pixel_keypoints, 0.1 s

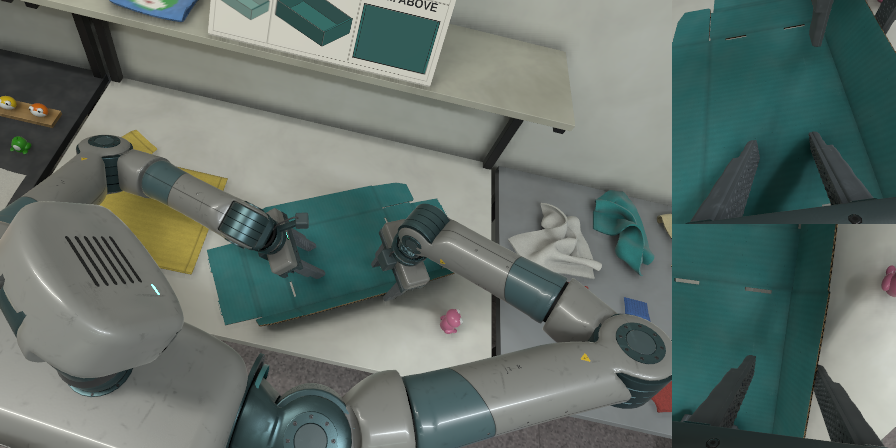R 103 119 1048, -18 42 89, 30 88 -36, 67. L -50 81 1089, 44 31 84, 30 83 -46, 60. Base. Camera 1745, 14 -52 -84

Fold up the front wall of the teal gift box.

R558530510537541508550591506 L450532505482580503472530506 B500500500
